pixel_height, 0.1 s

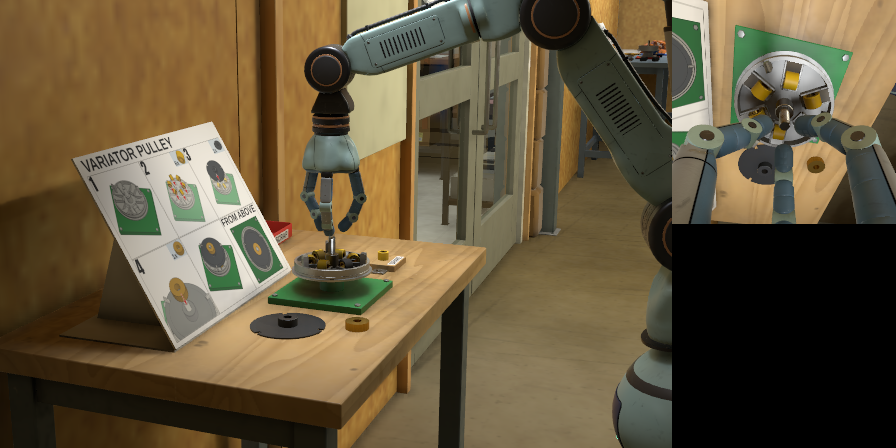R -8 365 1521, 0 100 0, 77 0 -64, 23, tips 0 -20 147, 17 10 146, -17 10 146. Base. Camera 486, 0 23 97, 100 0 0

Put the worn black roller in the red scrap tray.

R332224120500508500501t500499500i501500500m499500500
